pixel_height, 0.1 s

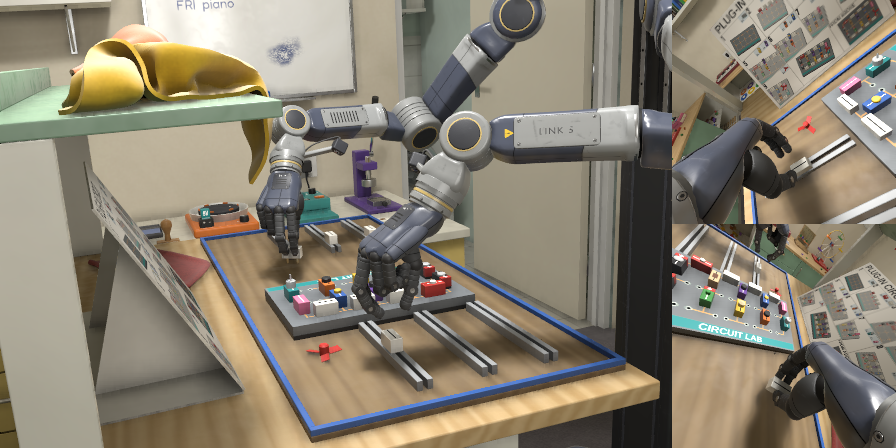R -104 353 1251, 0 100 1, -17 1 -98, 13, tips 15 32 123, 23 60 125, 6 60 125, -10 42 56, -22 42 51. L 52 337 888, 1 100 0, 95 -1 31, 26, tips 14 -26 124, 24 -67 125, 6 -67 125, -10 -40 66, -21 -39 59. Base. Camera 424, -2 24 97, 100 6 0

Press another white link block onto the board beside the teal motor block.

R296255071499473500487t502517494i499490497m500491496r499501499l500500500 L390303086500500500501t500500500i500501500m500500500r500500500l500500500 B500500500
